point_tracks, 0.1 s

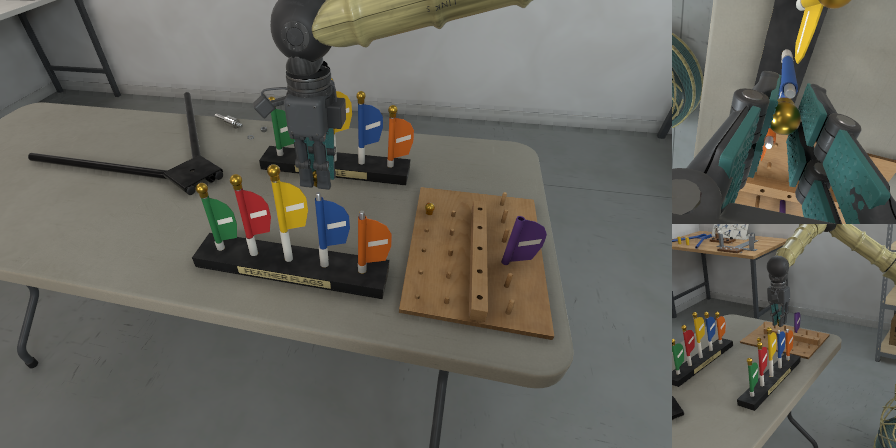R -31 -85 693, 5 75 66, 25 -65 72, 18. Camera 1394, -5 -75 -66
0: (310.4, 104.9, 0.613)
1: (313.3, 178.6, 0.680)
2: (319.7, 165.8, 0.707)

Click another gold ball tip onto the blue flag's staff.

0: (308.4, 112.5, 0.626)
1: (313.8, 181.0, 0.699)
2: (317.2, 174.2, 0.713)
